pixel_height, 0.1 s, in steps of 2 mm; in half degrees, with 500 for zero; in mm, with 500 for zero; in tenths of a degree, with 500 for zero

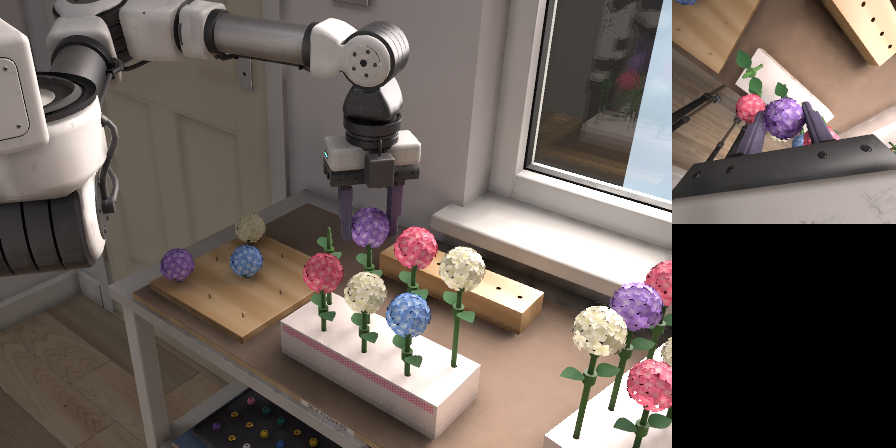R 42 440 791, -1 100 0, 97 0 23, 49. Base. Camera 1408, 0 48 88, 100 0 0

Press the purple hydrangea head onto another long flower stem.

R368231481500500500495
